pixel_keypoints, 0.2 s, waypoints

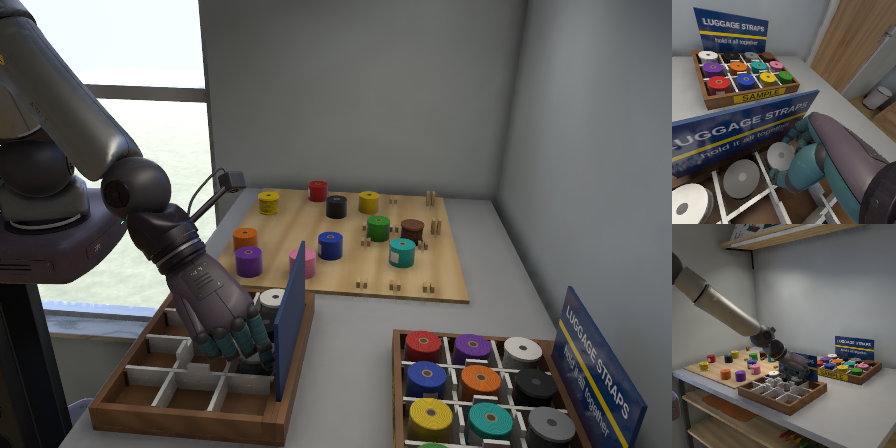R -100 153 638, 26 78 57, 58 35 -74, 26, tips 14 18 124, 15 75 126, 7 45 64, -10 42 58, -22 41 52. Base. Camera 455, 2 -91 -41

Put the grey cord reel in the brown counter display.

R381583502413677493425697510t501508499i502492499m500500500r500499501l500500500
